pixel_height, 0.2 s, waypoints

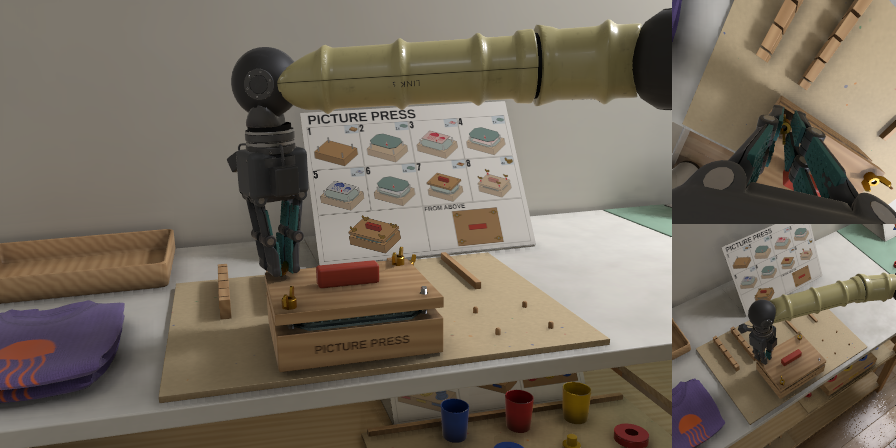R -88 264 822, 0 100 0, 88 0 47, 13. Base. Camera 376, -1 26 97, 100 4 0

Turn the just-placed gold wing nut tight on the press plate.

R278257111500551500498 B500500500
